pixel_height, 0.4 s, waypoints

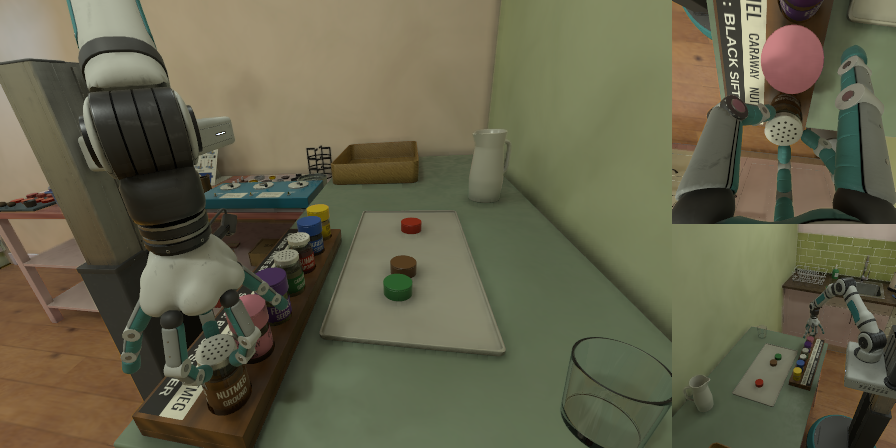R -171 271 280, -4 100 6, 49 7 -87, 45, tips 0 -30 145, 95 -31 143, 18 24 145, -18 25 146, -89 -29 145. Base. Camera 390, -4 40 92, 100 9 0

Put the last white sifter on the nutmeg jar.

R212344136494500496524t500488501i512496492m507510501r493509501l483494490
